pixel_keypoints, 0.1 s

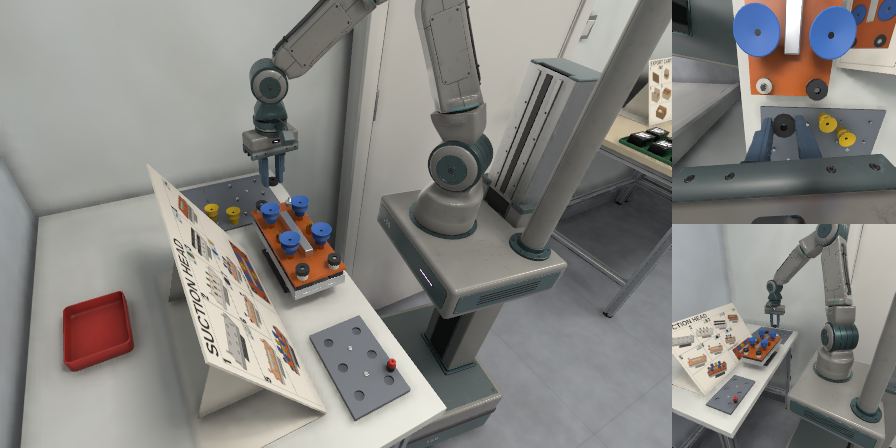R -147 -104 876, -7 77 63, -81 32 -49, 25. Base. Camera 621, 7 -77 -63

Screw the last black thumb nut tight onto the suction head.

R447367491450437487446442496 B500500500
